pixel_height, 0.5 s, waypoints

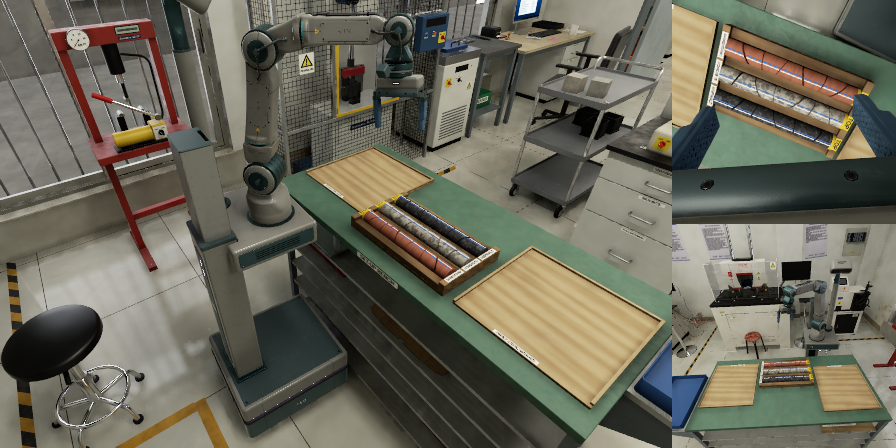R 162 419 986, 6 99 -16, -87 13 47, 110. Base. Camera 886, -1 60 80, 100 1 0

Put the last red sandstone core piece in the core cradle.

done
